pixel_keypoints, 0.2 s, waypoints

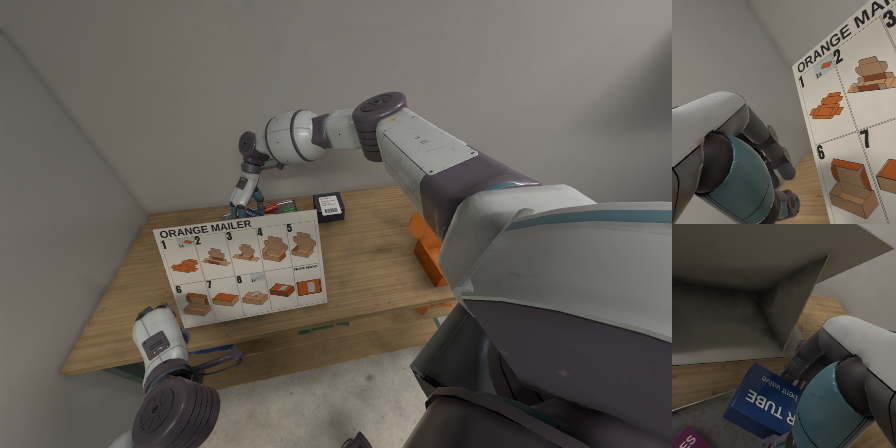R -302 -19 826, 1 70 71, -51 62 -60, 53, tips 21 21 153, 30 94 154, 6 95 154. L -385 237 530, -45 27 85, 58 81 5, 13, tips 21 -42 153, 30 -75 154, 6 -75 155. Base. Head -42 45. Camera 1523, 0 -71 -71

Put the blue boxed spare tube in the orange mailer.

R426443497440478491428491503t500513498i500491499m500495499 L326660499340657499332641499t500500500i500500499m500500500 B500500500 E501500
